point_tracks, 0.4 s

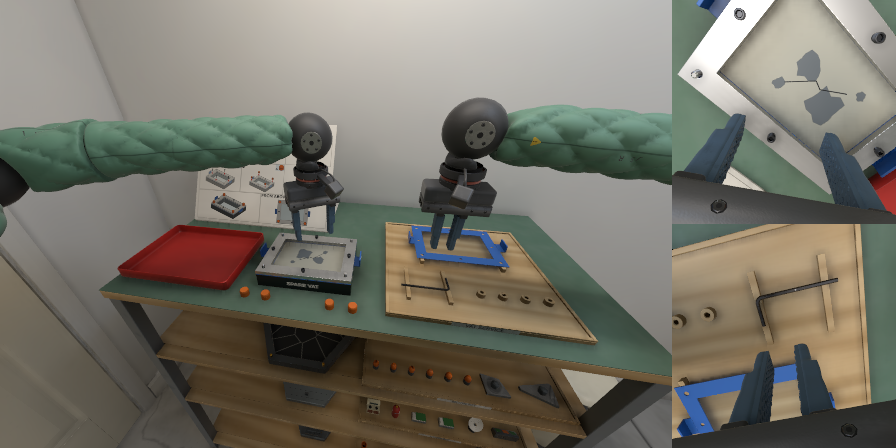R 209 35 478, 0 86 51, -99 -9 15, 20. L -50 16 568, 1 86 52, -93 19 -31, 66. Base. Camera 379, 0 -86 -51
0: (457.3, 183.5, 0.416)
1: (452.3, 242.1, 0.475)
2: (431.1, 240.1, 0.481)
10: (310.6, 181.3, 0.506)
11: (295.6, 233.8, 0.554)
12: (330.8, 226.3, 0.581)
base: (0.000, 0.000, 0.000)

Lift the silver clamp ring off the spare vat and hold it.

0: (457.4, 183.6, 0.416)
1: (452.4, 242.1, 0.475)
2: (431.1, 240.2, 0.481)
10: (309.1, 184.1, 0.492)
11: (296.0, 229.6, 0.569)
12: (328.9, 238.4, 0.538)
